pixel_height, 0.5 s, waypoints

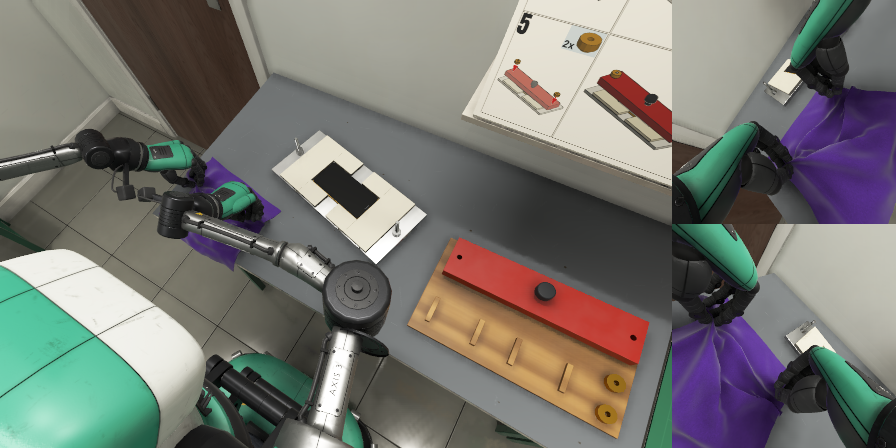R -280 737 396, 3 100 -1, 44 0 90, 0, tips 15 43 124, 21 53 125, 4 50 125, -13 51 121, -28 53 109. L -402 733 485, -1 100 5, -89 1 -45, 0, tips 16 -41 122, 20 -56 125, 4 -55 125, -12 -50 122, -27 -52 109. Base. Camera 783, -9 89 44, 100 10 0

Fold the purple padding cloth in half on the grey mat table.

R240214050t501505498i500497499m500499499r500500500l500500500 L193182052t501486494i500510496m500505498r500499500l500500500
